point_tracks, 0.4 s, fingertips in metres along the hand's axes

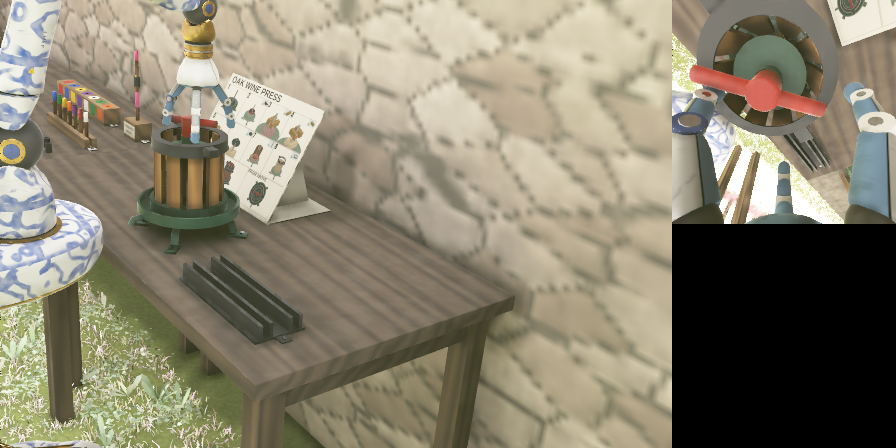R -297 -211 1743, -8 92 38, 91 23 -36, 142, tips 0 -79 147, 69 40 147, -69 40 147. Base. Camera 764, 8 -92 -39
0: (197.4, 69.3, 1.697)
1: (165.3, 118.0, 1.772)
2: (229.1, 131.7, 1.714)
3 thumb: (0.000, -0.079, 0.147)
4 index: (0.069, 0.040, 0.147)
5 middle: (-0.069, 0.040, 0.147)
base: (0.000, 0.000, 0.000)

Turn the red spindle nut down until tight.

0: (205.6, 65.9, 1.732)
1: (173.6, 113.5, 1.808)
2: (236.3, 127.3, 1.750)
3 thumb: (0.000, -0.081, 0.146)
